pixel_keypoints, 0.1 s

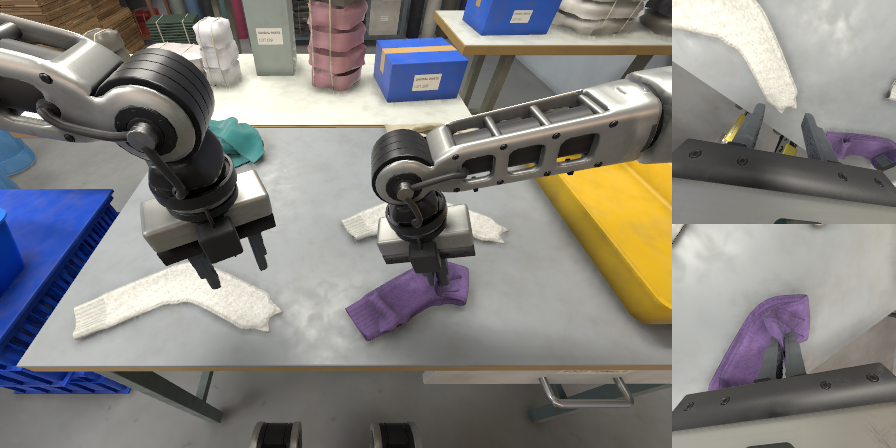R 152 78 432, 41 66 64, 90 -15 -41, 6. L -124 55 361, 0 66 75, 89 -34 30, 49. Base. Head 0 49. Camera 1155, 0 -66 -75

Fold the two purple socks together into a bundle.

R574502515585579513606575509 L368460501 B500500500 E500501
